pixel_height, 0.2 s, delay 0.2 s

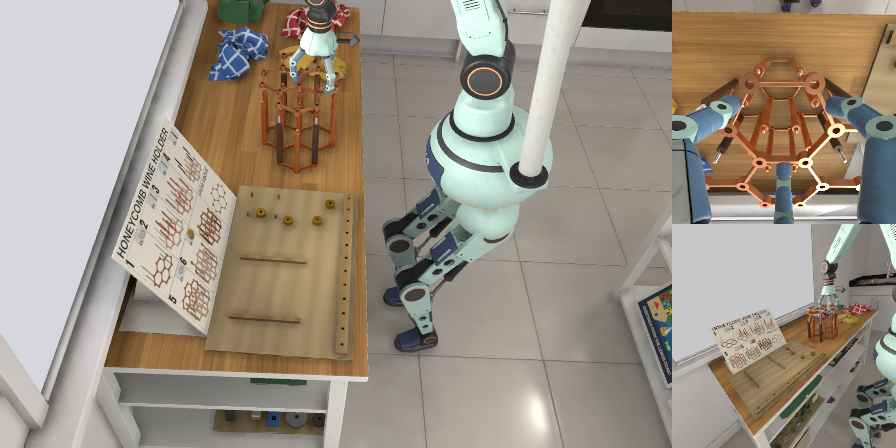R 6 971 1373, 1 100 -1, -50 -1 -86, 94, tips 0 -57 147, 46 27 146, -48 27 147. Base. Camera 1189, 4 75 66, 100 -6 0

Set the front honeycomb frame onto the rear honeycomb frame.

R316084193501500501485t500534494i456476485m544477486 B500500500
